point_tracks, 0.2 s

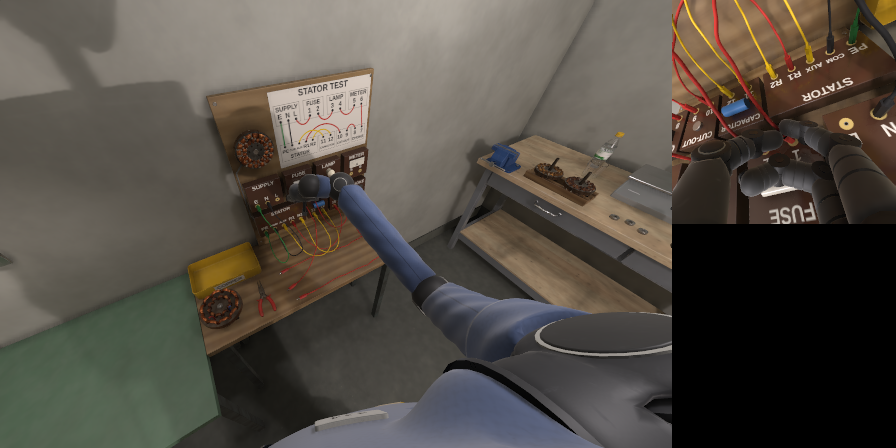R -151 -113 1026, -27 1 96, -96 -7 -26, 0, tips 0 -13 167, 15 3 171, -15 -25 120. Base. Head -20 45. Camera 932, 0 -70 -71
0: (303.0, 191.9, 0.910)
1: (301.3, 196.1, 1.029)
2: (296.5, 195.6, 1.023)
3: (0.000, -0.013, 0.167)
4: (0.015, 0.003, 0.171)
5: (-0.015, -0.025, 0.120)
base: (0.000, 0.000, 0.000)
head: (-0.342, 0.792)

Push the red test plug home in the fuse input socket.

0: (301.9, 190.5, 0.914)
1: (300.3, 194.7, 1.033)
2: (295.6, 194.2, 1.027)
3: (0.000, -0.007, 0.166)
4: (0.015, -0.003, 0.169)
